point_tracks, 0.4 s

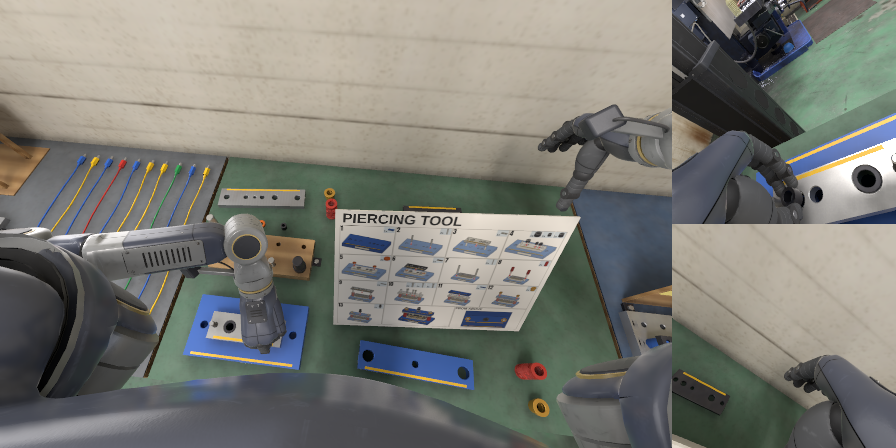R 353 -82 461, 0 47 88, 14 -87 47, 96, tips 15 -12 123, 21 106 124, 4 106 125, -13 107 122, -28 104 102. L -149 222 597, 0 47 88, -12 -87 47, 12, tips 15 -30 125, 24 -58 125, 6 -57 125, -11 -43 56, -22 -42 52. Base. Head 8 62. Camera 694, 0 -47 -88
0: (620.2, 110.5, 0.355)
1: (563.1, 201.9, 0.434)
2: (547.3, 144.6, 0.488)
3: (0.015, -0.012, 0.123)
4: (0.021, 0.106, 0.124)
5: (0.004, 0.106, 0.125)
6: (-0.013, 0.107, 0.122)
7: (-0.028, 0.104, 0.102)
10: (247.6, 319.7, 0.491)
11: (263.3, 321.9, 0.605)
12: (263.3, 338.3, 0.589)
13: (0.015, -0.030, 0.125)
14: (0.024, -0.058, 0.125)
15: (0.006, -0.057, 0.125)
16: (-0.011, -0.043, 0.056)
17: (-0.022, -0.042, 0.052)
base: (0.000, 0.000, 0.000)
head: (0.139, 1.081)

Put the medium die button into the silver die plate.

0: (620.1, 110.5, 0.356)
1: (563.0, 201.9, 0.434)
2: (547.2, 144.5, 0.488)
10: (249.1, 320.4, 0.497)
11: (264.3, 325.4, 0.608)
12: (264.4, 335.4, 0.598)
13: (0.016, -0.040, 0.122)
14: (0.023, -0.054, 0.124)
15: (0.006, -0.051, 0.123)
